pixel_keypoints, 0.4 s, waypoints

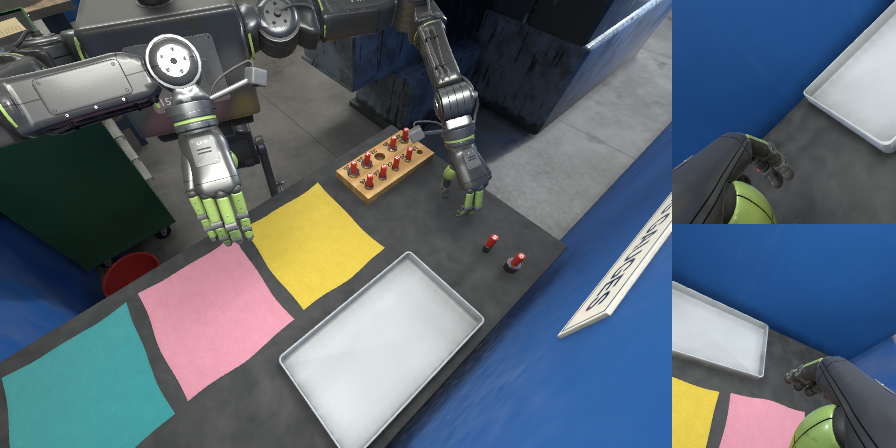R -166 -28 542, 1 56 83, 34 78 -53, 96, tips 15 -12 123, 21 106 124, 4 106 125, -13 107 122, -28 104 102. L 273 -50 742, 1 58 82, -48 -72 51, 39, tips 15 -20 124, 24 -74 125, 6 -74 125, -10 -40 66, -22 -39 60. Base. Camera 705, -1 -56 -83

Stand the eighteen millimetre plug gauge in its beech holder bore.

R379396500 L686451457648489464674517463t500500500i500500500m500500500r500500500l500500500 B500500500
